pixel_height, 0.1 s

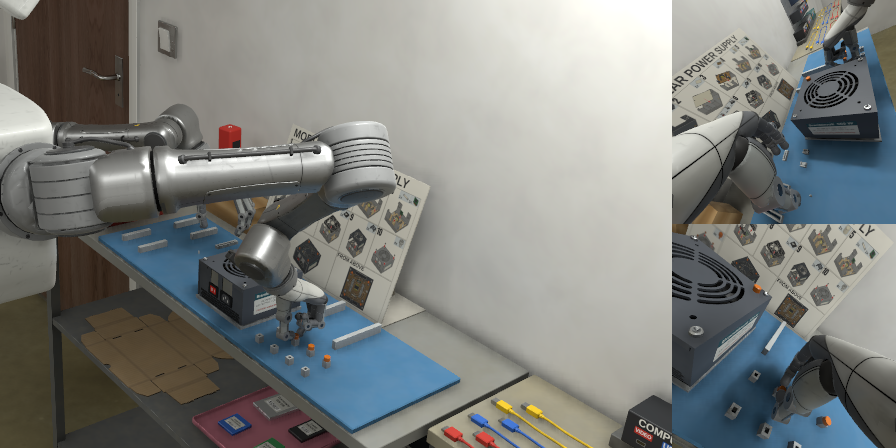R 5 891 1478, 0 100 -1, 75 1 66, 0, tips 18 39 123, 19 63 125, 7 47 80, -11 43 71. L -173 816 1781, 0 100 0, -99 0 15, 62, tips 12 -12 134, 25 -90 135, 6 -90 135, -11 -90 131. Base. Camera 922, 4 41 91, 100 -9 0

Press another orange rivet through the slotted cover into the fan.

R295335031500500500501t500505497i501495497m500500499r500501499 L220225107500500500499t500500500i500500500r500500500 B500500500
